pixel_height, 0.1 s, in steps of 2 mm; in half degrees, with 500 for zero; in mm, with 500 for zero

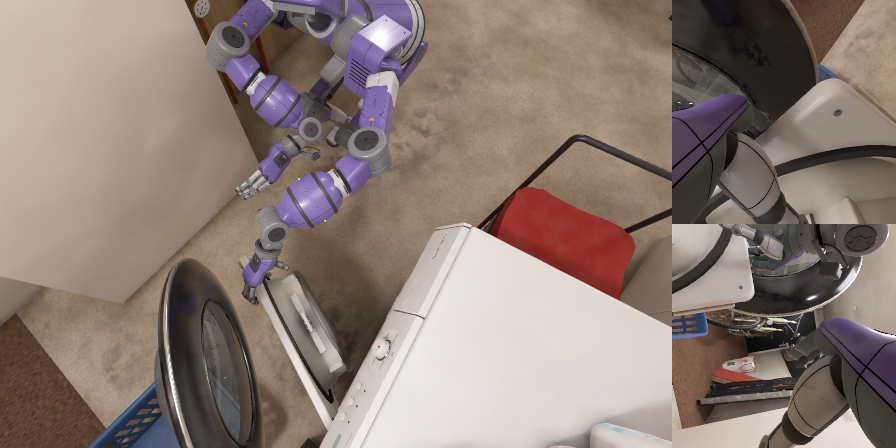R -265 991 469, -82 55 -14, -14 -43 -89, 96, tips 15 -12 123, 21 106 124, 4 106 125, -13 107 122. L -209 1033 189, 25 95 -21, 76 -6 64, 96, tips 15 11 123, 21 -106 124, 3 -105 125, -12 -106 121. Camera 1691, -2 95 32, 100 2 0

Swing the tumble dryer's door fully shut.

R251181350t500500500i500500500m500500500r500500500 L278273329503499493499t500499501i500500500r500500500
